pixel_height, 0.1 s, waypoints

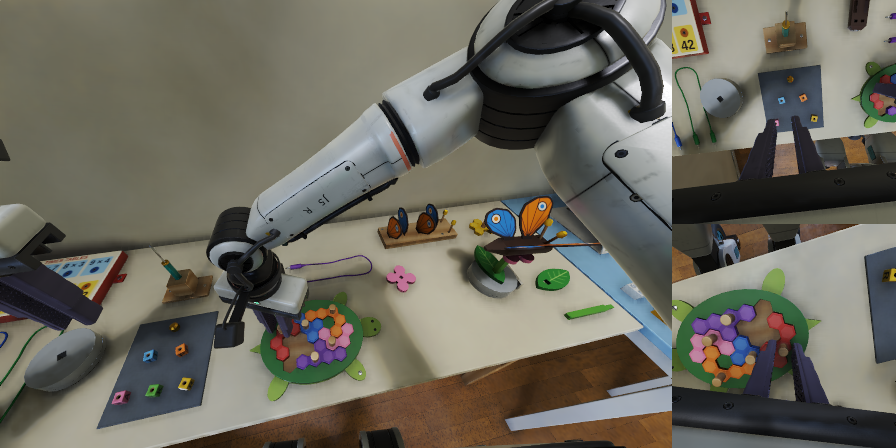R -111 455 174, 0 100 0, -97 0 23, 23. L -350 297 129, 0 100 0, 98 0 21, 23. Base. Camera 495, 0 70 72, 100 0 0

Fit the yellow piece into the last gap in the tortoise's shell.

R274315089500500500500 L074314198500500500500 B500500500
